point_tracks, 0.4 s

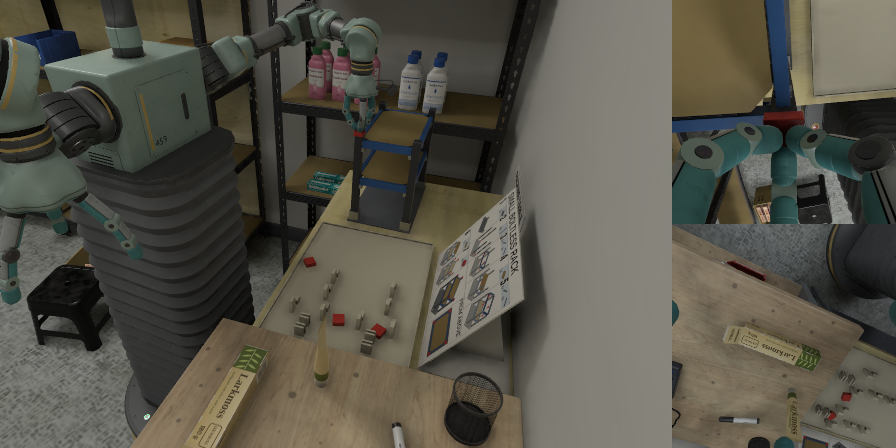R -356 41 566, -3 82 57, 39 -51 76, 142, tips 0 -82 147, 71 41 147, -71 41 147. L 68 -283 1219, -1 83 56, 12 56 -82, 4, tips 0 10 146, 8 -5 146, -8 -5 145. Base. Camera 781, 3 -82 -57
0: (36.3, 173.7, 0.498)
1: (10.9, 291.8, 0.504)
2: (117.1, 222.2, 0.628)
3: (0.000, -0.082, 0.147)
4: (0.071, 0.041, 0.147)
5: (-0.071, 0.041, 0.147)
10: (360.5, 82.9, 1.152)
11: (359.3, 126.5, 1.209)
12: (357.9, 123.5, 1.229)
13: (0.000, 0.010, 0.146)
14: (0.008, -0.005, 0.146)
15: (-0.008, -0.005, 0.145)
base: (0.000, 0.000, 0.000)

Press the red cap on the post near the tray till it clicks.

0: (40.8, 173.0, 0.499)
1: (14.9, 290.7, 0.505)
2: (120.2, 221.7, 0.629)
10: (358.9, 79.0, 1.130)
11: (357.3, 127.0, 1.164)
12: (354.1, 118.2, 1.226)
13: (0.000, 0.036, 0.148)
14: (0.034, -0.018, 0.148)
15: (-0.031, -0.017, 0.148)
